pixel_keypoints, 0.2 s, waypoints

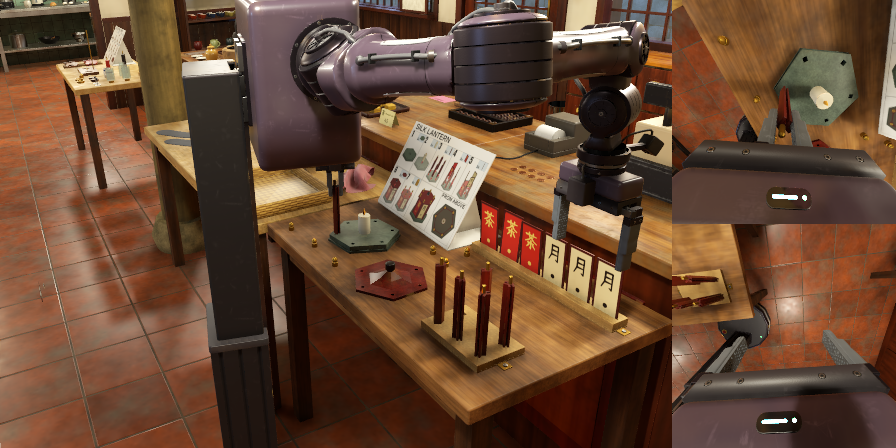R 377 32 932, 4 91 41, 45 35 -82, 110. L -1 -95 1825, 3 91 41, 100 -6 5, 19. Base. Camera 826, -4 -91 -41

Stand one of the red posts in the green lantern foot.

R762417500719508500787557500 L497394501503453501494454501 B500500500
